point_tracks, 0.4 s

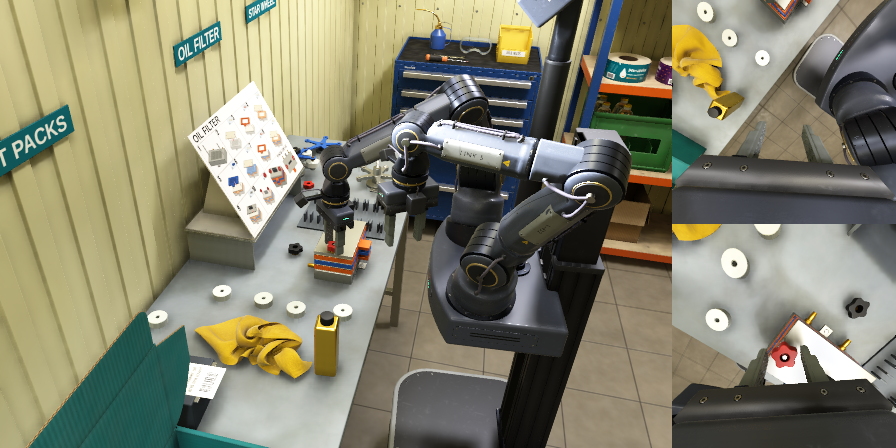R -5 50 1423, -2 84 54, -46 -49 74, 46. L 136 25 1151, -2 84 54, 94 -17 31, 52. Base. Camera 918, 2 -84 -54
0: (333.9, 201.6, 1.359)
1: (339.1, 250.1, 1.399)
2: (327.1, 236.6, 1.448)
10: (407.9, 182.9, 1.087)
11: (418.5, 232.3, 1.162)
12: (386.4, 238.7, 1.140)
base: (0.000, 0.000, 0.000)

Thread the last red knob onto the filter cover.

0: (333.7, 197.3, 1.353)
1: (339.0, 246.1, 1.394)
2: (326.9, 232.6, 1.442)
10: (407.9, 182.9, 1.087)
11: (418.5, 232.3, 1.162)
12: (386.4, 238.6, 1.140)
